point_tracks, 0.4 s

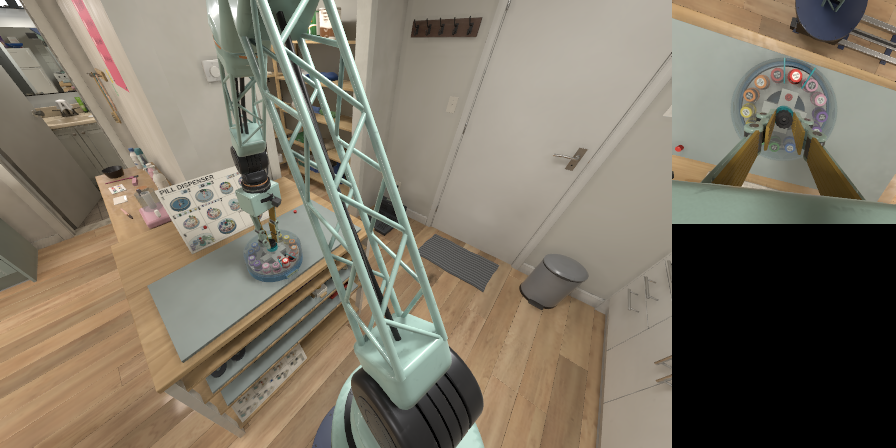R -259 62 887, 0 77 64, -58 52 -63, 33. Base. Camera 746, 0 -77 -64
0: (263.4, 214.5, 0.810)
1: (274.5, 234.9, 0.903)
2: (264.3, 242.4, 0.870)
base: (0.000, 0.000, 0.000)

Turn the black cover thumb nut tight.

0: (263.4, 214.4, 0.810)
1: (274.6, 235.5, 0.900)
2: (264.3, 241.7, 0.873)
